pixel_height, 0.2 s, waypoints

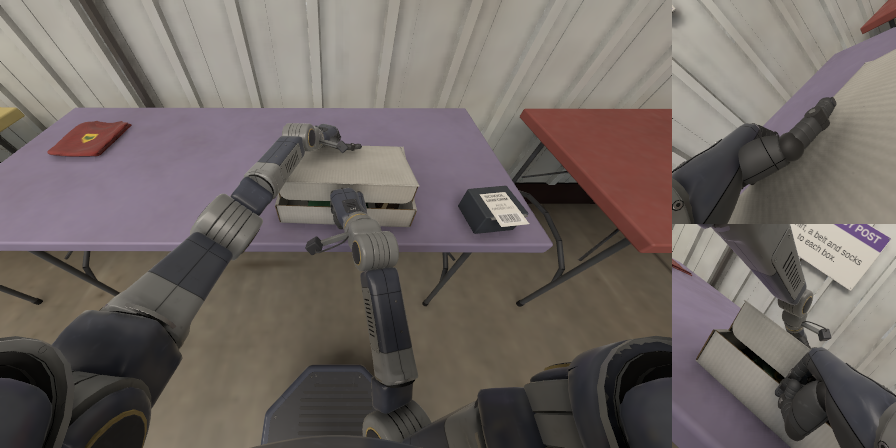R -3 485 418, -17 85 49, -18 -52 84, 0, tips 21 44 80, 18 48 125, 6 44 74, -10 40 66, -22 39 60. L -13 501 698, 12 94 32, -35 34 -87, 6, tips 113 -47 53, 25 -71 126, 3 -64 126, -10 -40 60, -21 -40 54. Base. Camera 559, 0 79 61, 100 0 0

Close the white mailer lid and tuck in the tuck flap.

R334210074492500500500t500500500i500501500m500502502r500500500l500500500 L332151058500501500494t501501499i500508499m500507498r500500500l501500500 B500500500
